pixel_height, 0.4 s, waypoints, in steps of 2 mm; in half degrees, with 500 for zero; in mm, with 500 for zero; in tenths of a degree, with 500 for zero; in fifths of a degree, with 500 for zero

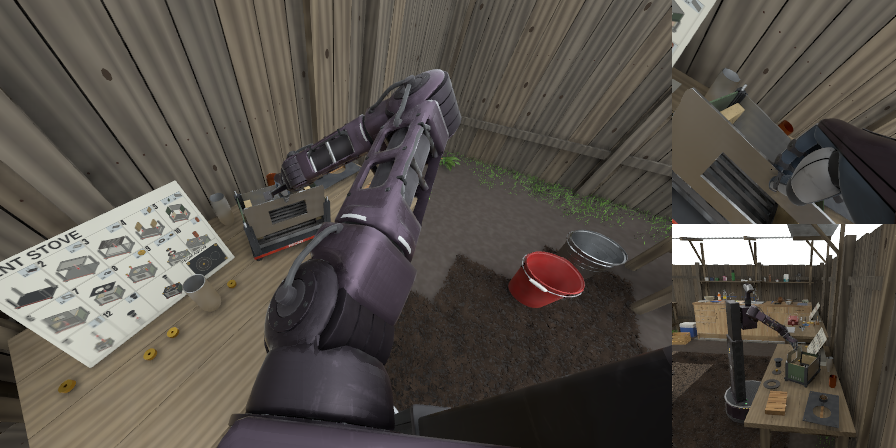R -151 429 521, -7 99 15, -51 -16 84, 0, tips 13 36 104, 19 45 105, 5 44 105, -9 36 47, -18 35 43. Base. Head -85 46. Camera 1373, 0 72 69, 100 0 0

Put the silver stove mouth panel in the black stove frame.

R288212441501500500500t504536476i496479489m498480486r500500500l500500500
